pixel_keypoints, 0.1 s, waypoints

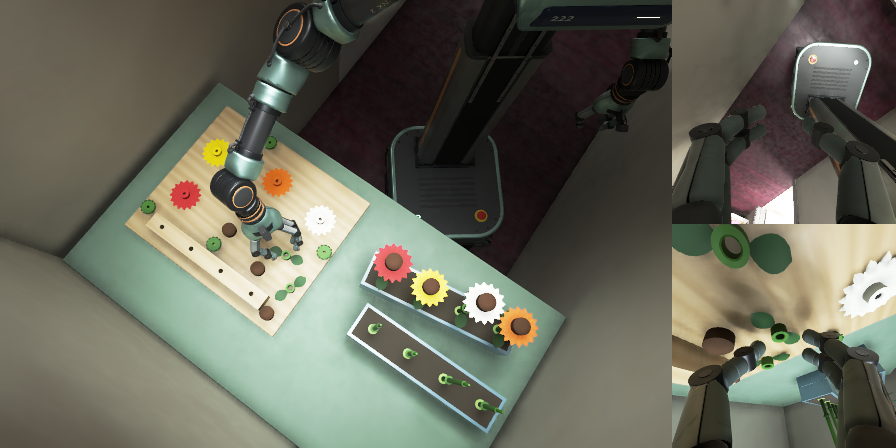R -124 58 1139, 33 54 78, 87 -50 -3, 40, tips 0 -29 146, 12 28 147, -12 28 147. L 681 -268 1296, 2 26 97, -100 4 1, 39, tips 0 29 145, 12 -28 147, -12 -28 147. Base. Camera 1168, 1 -25 -97

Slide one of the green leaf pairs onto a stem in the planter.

R425504511443550510456539510t500512500i500487500m500488500 L777314500741349500766348500t500501501i500500500m500500500 B501500500
